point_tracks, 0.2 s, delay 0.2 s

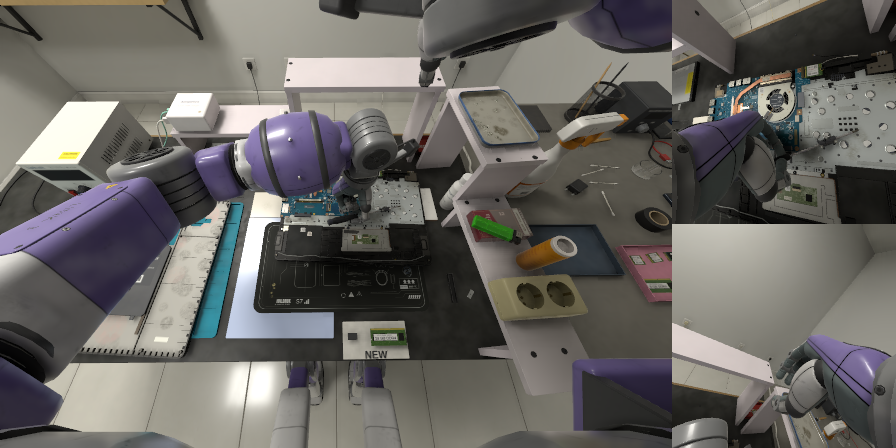R 123 -208 288, 16 7 98, 34 -94 1, 24, tips 15 28 124, 24 67 125, 6 66 125, -10 40 66. L 57 -11 526, 22 82 53, 47 39 -79, 0, tips 16 -40 105, 19 -57 107, 6 -45 62, -10 -44 55. Base. Head 0 63. Camera 499, 0 -45 -89
0: (472.3, -61.6, 0.170)
1: (425.3, 77.6, 0.288)
2: (436.6, 45.9, 0.289)
3: (0.015, 0.028, 0.124)
4: (0.024, 0.067, 0.125)
5: (0.006, 0.066, 0.125)
6: (-0.010, 0.040, 0.066)
10: (349.9, 170.3, 0.463)
11: (361.7, 220.0, 0.518)
12: (357.0, 216.9, 0.534)
13: (0.016, -0.040, 0.105)
14: (0.019, -0.057, 0.107)
15: (0.006, -0.045, 0.062)
16: (-0.010, -0.044, 0.055)
base: (0.000, 0.000, 0.000)
head: (-0.001, 1.099)

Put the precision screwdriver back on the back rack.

0: (472.3, -61.8, 0.170)
1: (425.3, 77.5, 0.288)
2: (436.6, 45.8, 0.288)
4: (0.024, 0.066, 0.125)
5: (0.006, 0.067, 0.125)
10: (350.2, 168.6, 0.458)
11: (362.0, 219.0, 0.514)
12: (357.1, 215.8, 0.530)
13: (0.022, -0.063, 0.090)
14: (0.026, -0.030, 0.080)
head: (-0.002, 1.097)
